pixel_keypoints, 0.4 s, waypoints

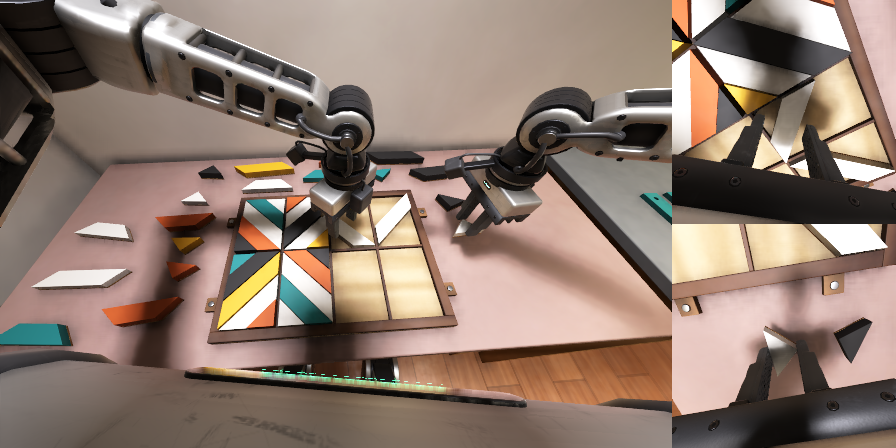R 261 -3 441, 0 57 82, -15 -81 57, 29. L 13 -3 438, 0 57 82, 65 -62 44, 45. Base. Head 4 55. Camera 415, 0 -57 -82

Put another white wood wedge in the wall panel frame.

R619381502596465522590455482 L446409451469469466447502458 B500500500 E498496
